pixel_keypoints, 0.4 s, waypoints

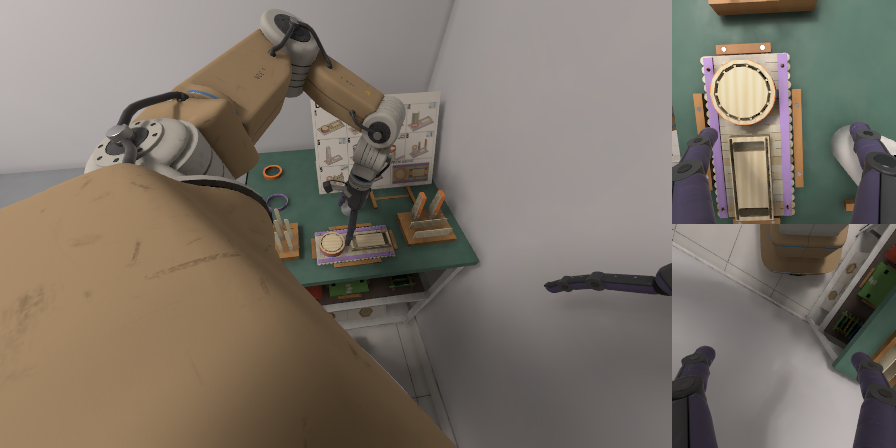R 365 139 292, 0 60 80, -57 -65 50, 126, tips 0 -74 146, 0 74 147. L 24 -11 659, -23 61 76, -13 -79 60, 126, tips 0 72 147, 0 -73 147. Base. Head 55 53. Camera 585, 0 -60 -80

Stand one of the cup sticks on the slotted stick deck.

R887611500i500500500 L519445485505466480511517495t500489499i500511499 B500500500 E499500
